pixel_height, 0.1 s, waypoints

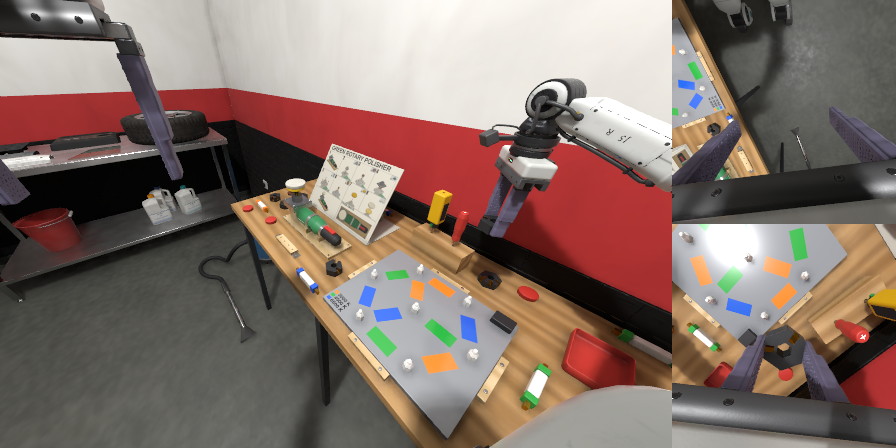R 373 300 437, 0 100 0, 24 0 97, 51. L -257 95 229, 0 100 0, -90 0 -44, 128. Base. Head -26 34. Camera 545, 0 56 83, 100 0 0

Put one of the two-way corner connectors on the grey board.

R492223246500499500490 L097176450500500500500 B500500467
